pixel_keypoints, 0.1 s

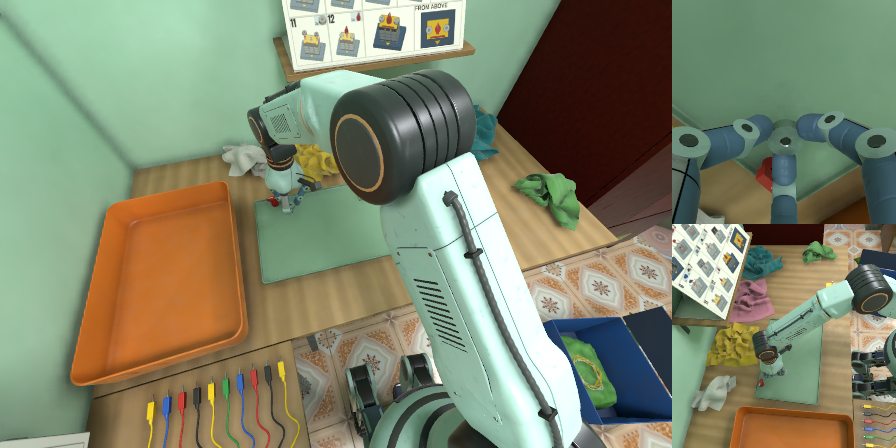R -125 -55 728, 0 57 82, -85 43 -30, 20, tips 0 -17 146, 16 9 147, -15 9 146. Base. Camera 633, 0 -56 -83

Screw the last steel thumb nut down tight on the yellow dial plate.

R470421475478466476470473482t500505498i493496497m506497497 B500500500
